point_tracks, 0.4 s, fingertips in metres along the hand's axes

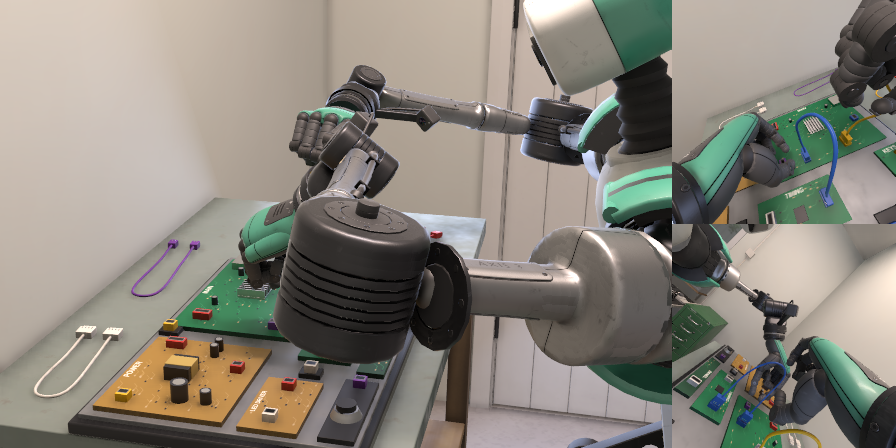R -14 -41 1185, -27 90 -35, -9 -39 -92, 26, tips 16 19 106, 16 75 107, 6 44 74, -10 40 66, -22 39 60. L -60 67 1147, 8 77 64, 97 8 -22, 4, tips 16 -32 123, 16 -60 124, 6 -43 73, -10 -40 65, -22 -39 59. Base. Camera 514, 0 -95 -32
0: (350.0, 104.2, 1.227)
1: (325.7, 197.1, 1.206)
2: (321.8, 181.1, 1.164)
3 thumb: (0.016, 0.019, 0.106)
4 index: (0.016, 0.075, 0.107)
5 middle: (0.006, 0.044, 0.074)
6 ring: (-0.010, 0.040, 0.066)
7 little: (-0.022, 0.039, 0.060)
10: (271.7, 200.0, 1.070)
11: (293.9, 281.3, 1.145)
12: (274.0, 279.3, 1.150)
13 thumb: (0.016, -0.032, 0.123)
14 index: (0.016, -0.060, 0.124)
15 middle: (0.006, -0.043, 0.073)
16 ring: (-0.010, -0.040, 0.065)
17 little: (-0.022, -0.039, 0.059)
base: (0.000, 0.000, 0.000)

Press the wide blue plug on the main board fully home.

0: (350.5, 103.7, 1.227)
1: (326.2, 196.6, 1.206)
2: (322.3, 180.5, 1.164)
3 thumb: (0.016, 0.018, 0.107)
4 index: (0.016, 0.074, 0.108)
7 little: (-0.021, 0.039, 0.059)
10: (269.1, 199.7, 1.070)
11: (293.4, 280.6, 1.144)
12: (269.1, 278.1, 1.151)
13 thumb: (0.015, -0.029, 0.124)
14 index: (0.015, -0.065, 0.125)
15 middle: (0.006, -0.043, 0.074)
16 ring: (-0.010, -0.040, 0.066)
17 little: (-0.021, -0.039, 0.060)
